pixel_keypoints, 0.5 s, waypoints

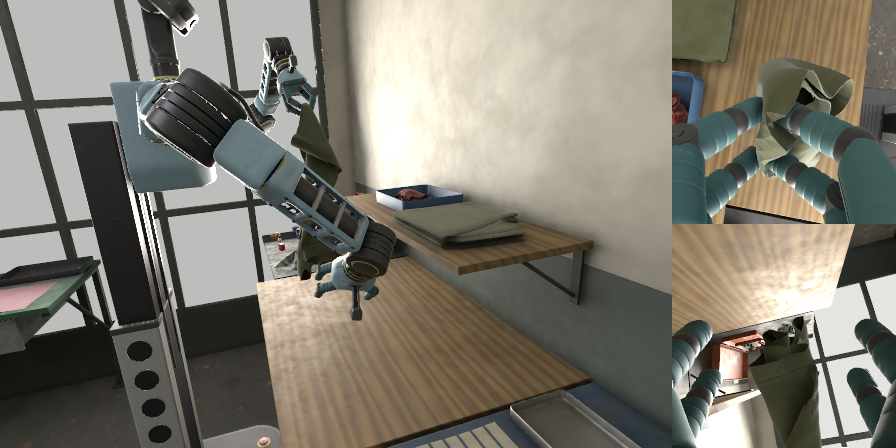R 16 132 756, -18 42 89, -98 -8 -16, 89, tips 19 -53 132, 19 52 132, -19 53 133, -19 -52 132. L -93 -321 1025, 37 91 -18, -90 31 -31, 0, tips 19 -2 130, 19 -17 130, -19 -20 129, -19 -4 127. Base. Camera 589, -8 -96 -25

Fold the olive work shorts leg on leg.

R521573516532605512483573529t500500498i500501498m500500498r500499498 L448278498463330499469327501t500481487i500531483m500526488r500478483 B500500500
